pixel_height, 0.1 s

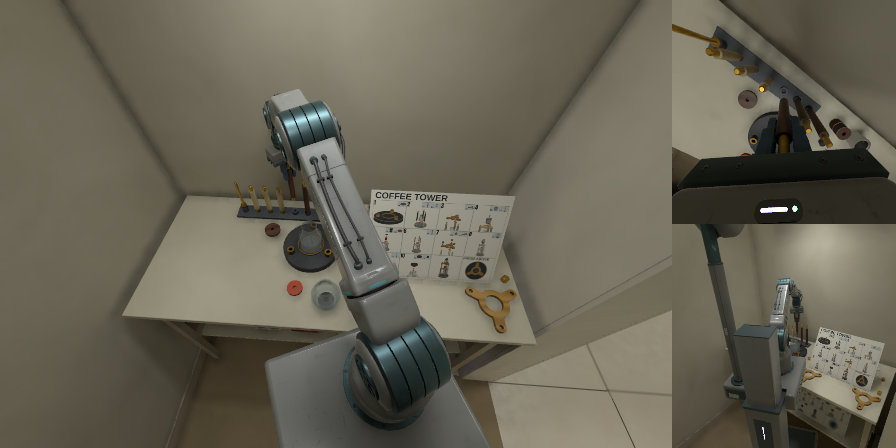R -157 641 718, 0 100 0, 79 0 62, 19. Base. Head -19 52. Camera 861, 0 79 62, 100 0 0

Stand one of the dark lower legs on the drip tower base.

R289170249500501500481 B500500500
